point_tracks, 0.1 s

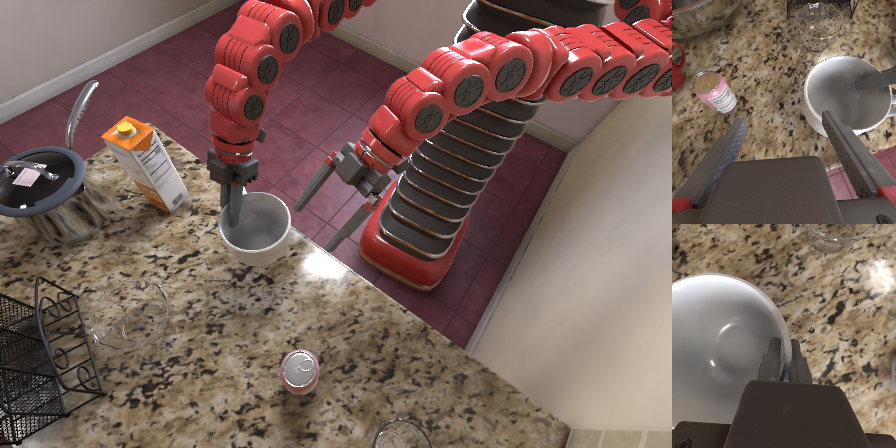R -206 -10 655, -22 79 57, -89 -41 22, 7. L -33 0 552, -61 69 39, -60 -72 34, 80. Camera 1623, 6 -51 -86
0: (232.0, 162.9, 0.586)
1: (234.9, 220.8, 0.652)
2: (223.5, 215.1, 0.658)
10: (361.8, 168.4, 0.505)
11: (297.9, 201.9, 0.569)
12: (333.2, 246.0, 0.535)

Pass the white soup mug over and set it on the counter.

0: (231.5, 176.2, 0.617)
1: (230.9, 228.6, 0.684)
2: (223.6, 223.9, 0.690)
10: (368.8, 169.9, 0.497)
11: (302.3, 202.3, 0.560)
12: (337.9, 247.9, 0.528)
